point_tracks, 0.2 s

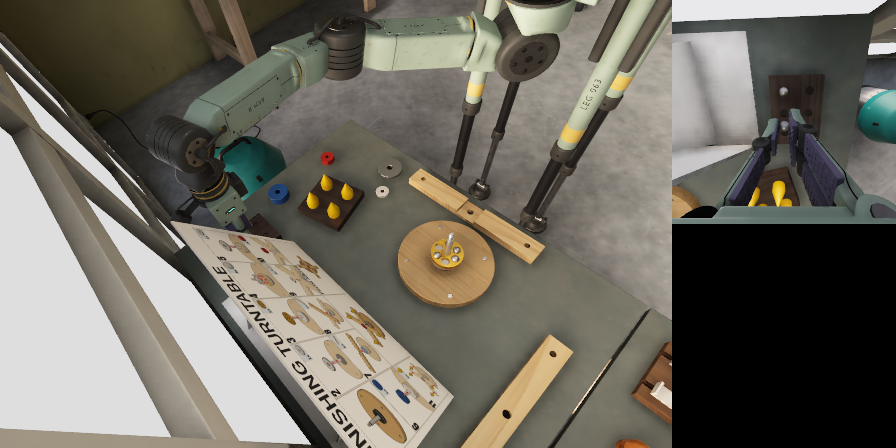R -187 15 717, 14 52 84, -64 -60 48, 12. Base. Camera 661, -14 -53 -84
0: (217.3, 195.4, 0.616)
1: (246.2, 235.4, 0.710)
2: (238.0, 225.8, 0.725)
base: (0.000, 0.000, 0.000)

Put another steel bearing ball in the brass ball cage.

0: (219.9, 175.9, 0.604)
1: (248.6, 218.6, 0.699)
2: (240.9, 210.5, 0.712)
